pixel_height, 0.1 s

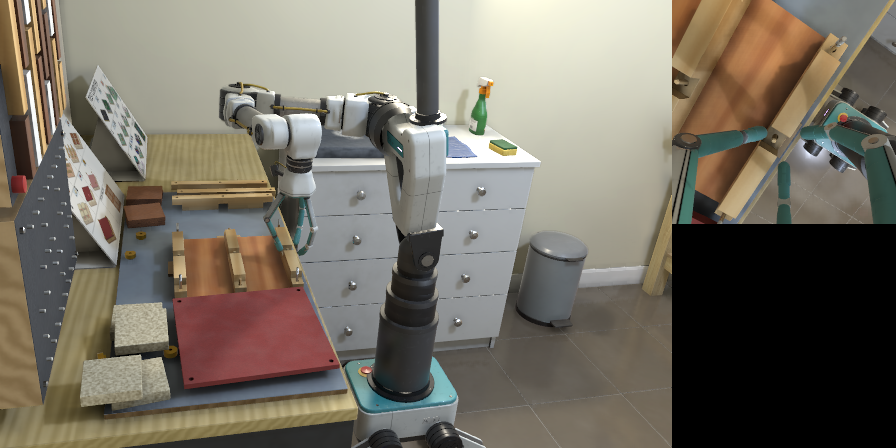R -54 725 1391, -3 100 3, 96 2 28, 45, tips 0 -29 199, 25 14 199, -25 14 199. Base. Camera 784, 3 43 90, 100 -7 0

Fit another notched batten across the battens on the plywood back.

R286223105499487499469t500514496i483490495m517490495 B500500500
